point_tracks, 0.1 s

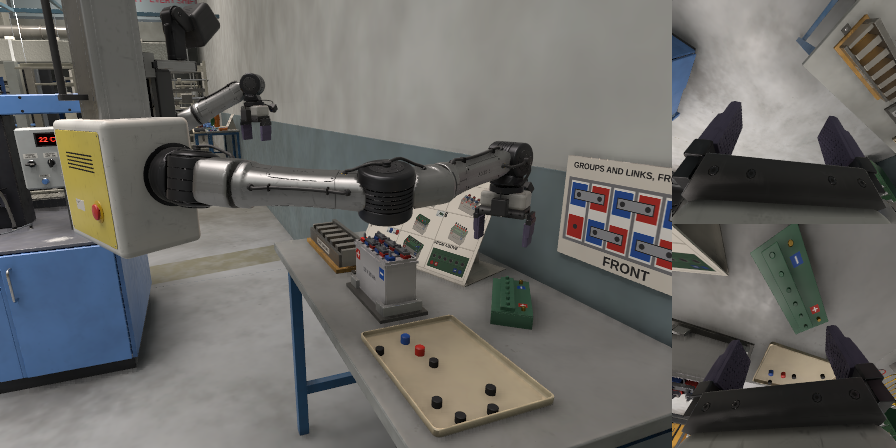R 373 27 973, 2 96 28, 80 15 -58, 94. L -277 -305 1512, 3 96 27, 74 16 -66, 94. Base. Camera 477, -3 -96 -27
0: (505.8, 182.3, 0.940)
1: (476.2, 231.0, 1.006)
2: (528.0, 239.4, 0.939)
10: (252.8, 99.9, 1.479)
11: (265.9, 136.2, 1.475)
12: (245.8, 135.1, 1.549)
base: (0.000, 0.000, 0.000)

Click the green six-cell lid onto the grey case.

0: (514.2, 198.3, 0.949)
1: (483.5, 247.4, 1.004)
2: (537.4, 252.9, 0.959)
10: (252.7, 99.9, 1.480)
11: (265.8, 136.2, 1.475)
12: (245.7, 135.1, 1.550)
